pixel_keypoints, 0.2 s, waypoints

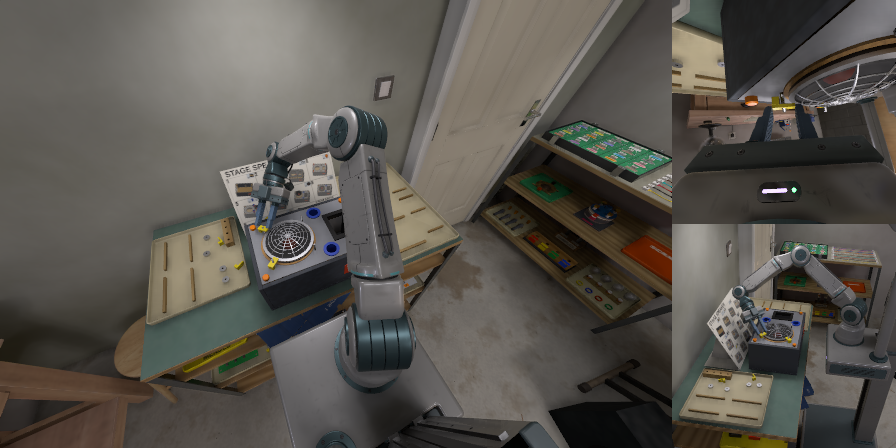R -230 -2 715, -23 97 -1, 93 22 -30, 31. Base. Camera 1599, 0 -64 -77

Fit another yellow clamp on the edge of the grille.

R434444506420496509435501500 B500500500
